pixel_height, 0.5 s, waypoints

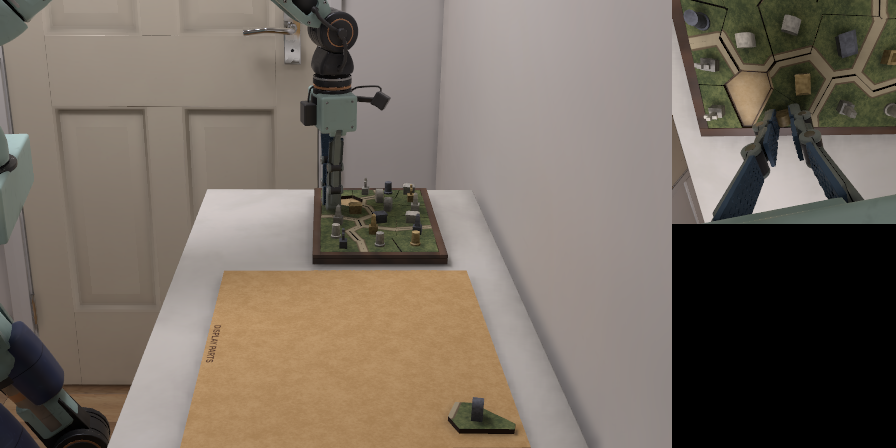R -5 511 1470, 0 100 0, 26 0 -97, 15. Base. Camera 553, 0 36 93, 100 -1 0

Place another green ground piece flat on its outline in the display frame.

R330195042500499500515 B500500500
